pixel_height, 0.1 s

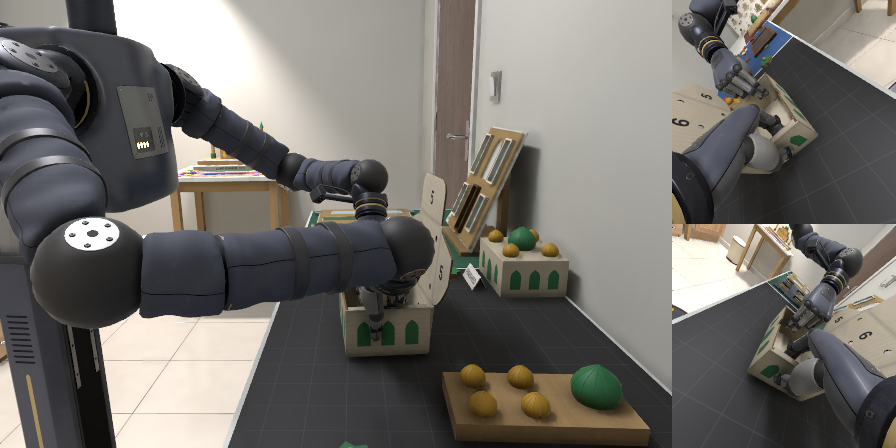R 50 327 675, -1 97 23, -5 -23 97, 4, tips 14 34 124, 22 54 123, 8 54 123, -10 44 56, -22 42 51. L 48 336 835, 4 100 -5, 7 4 100, 3, tips 17 -39 123, 23 -58 124, 8 -56 123, -10 -44 55, -22 -41 51. Base. Camera 378, 0 24 97, 100 2 0

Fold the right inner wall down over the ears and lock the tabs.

R373326048489500501496t505539480i498487493m497489493r500499500l501500501 L364297028501500502497t504466481i498513494m498512494r500500501l501500499 B500500500
